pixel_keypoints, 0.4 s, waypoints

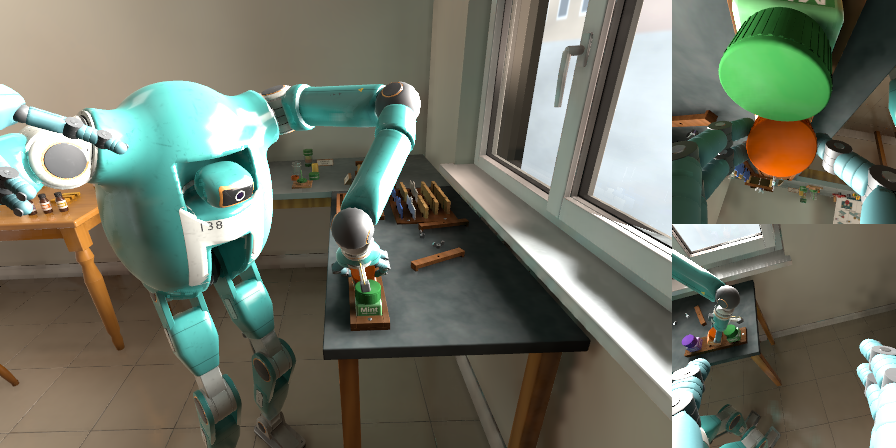R -308 -67 417, 80 56 22, -14 53 -84, 126, tips 0 -75 146, 12 74 147, -12 74 147. L 60 108 823, 14 43 89, -98 17 7, 48, tips 0 32 145, 12 -33 146, -12 -33 146. Base. Camera 523, -5 -91 -41

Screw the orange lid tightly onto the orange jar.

R139317500 L527517531516564509538561513t500478494i500519496m500518496 B500500500
